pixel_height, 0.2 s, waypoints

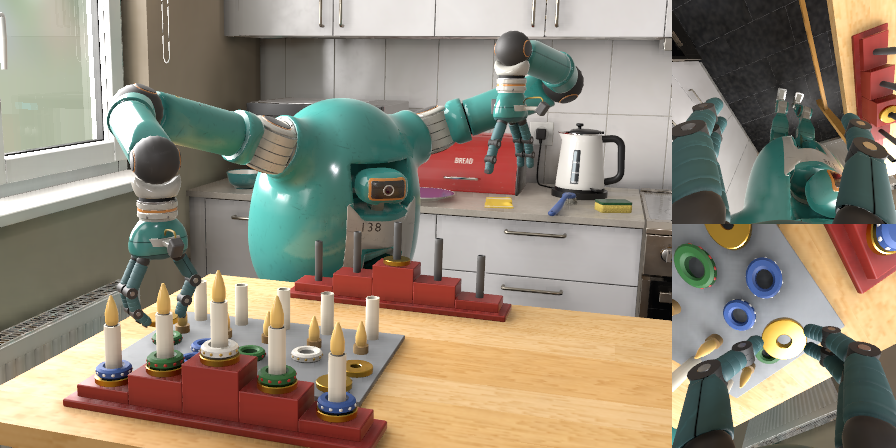R -264 388 1211, 0 100 1, -82 1 -57, 44, tips 0 -32 145, 12 29 146, -12 30 146. L 361 216 1705, 1 100 -1, -66 0 -75, 126, tips 0 75 145, 12 -74 147, -12 -74 147. Base. Camera 467, 0 20 98, 100 -1 0

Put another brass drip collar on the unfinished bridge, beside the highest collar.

R188288109500494500485t500506499i500496499m500496499 L507163251500500500500 B500500500
